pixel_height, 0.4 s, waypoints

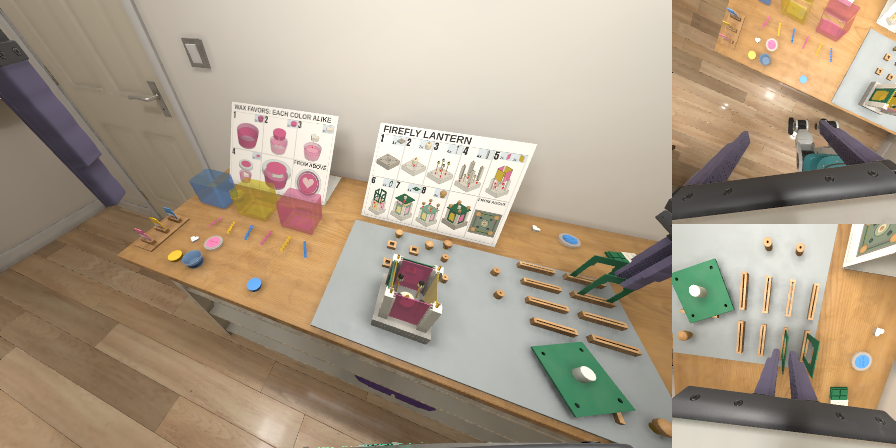R 633 428 253, 0 100 0, 34 0 94, 18. L -300 139 169, 0 100 0, 98 0 22, 128. Base. Camera 542, 0 72 70, 100 0 0

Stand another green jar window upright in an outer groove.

R629277116500500500482 L026199403 B500500500
